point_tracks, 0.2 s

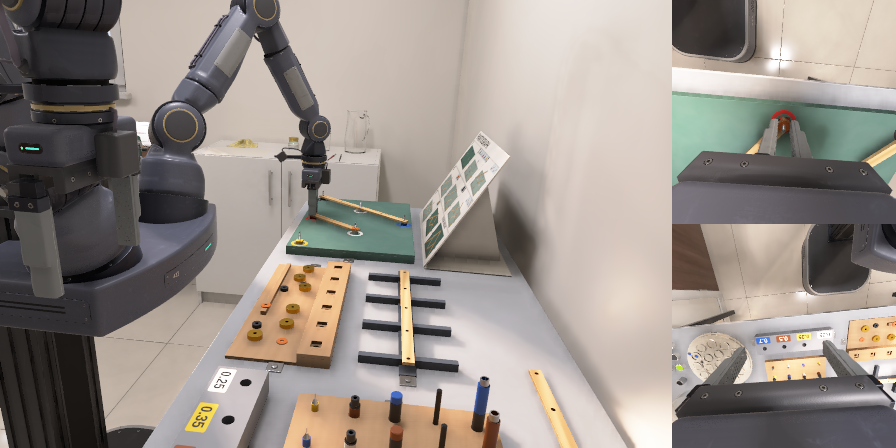R -222 28 445, -4 95 31, 13 -31 94, 110. L -63 -40 1336, -3 95 31, 11 -30 95, 17. Base. Camera 430, 4 -95 -31
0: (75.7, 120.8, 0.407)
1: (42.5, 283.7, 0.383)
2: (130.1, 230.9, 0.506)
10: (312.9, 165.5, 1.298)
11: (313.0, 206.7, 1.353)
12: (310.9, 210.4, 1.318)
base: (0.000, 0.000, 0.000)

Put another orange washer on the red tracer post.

0: (75.5, 120.8, 0.407)
1: (42.5, 283.6, 0.383)
2: (130.0, 230.9, 0.506)
10: (312.8, 165.7, 1.298)
11: (313.3, 206.3, 1.358)
12: (310.6, 211.0, 1.314)
